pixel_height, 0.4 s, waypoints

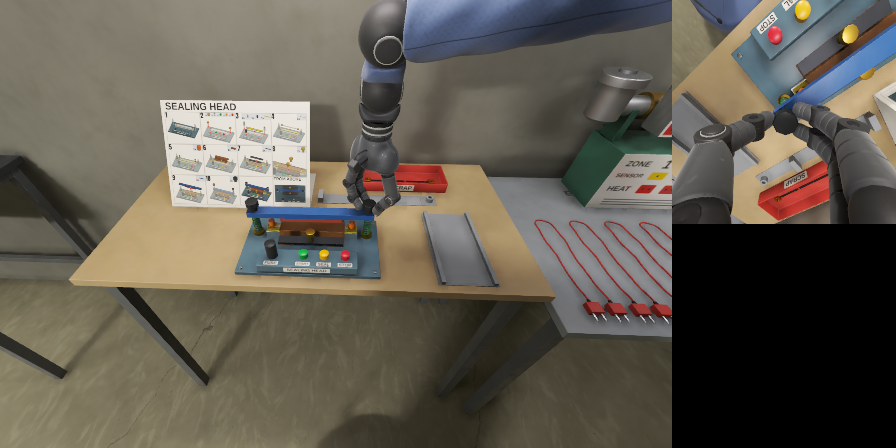R 80 449 541, 0 100 0, -74 0 68, 23, tips 0 -24 177, 15 21 178, -15 22 178. Base. Head -4 43. Camera 572, 0 69 72, 100 0 0

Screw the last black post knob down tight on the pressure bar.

R368203123500563500485t500513494i500488496m500488496 B500500500
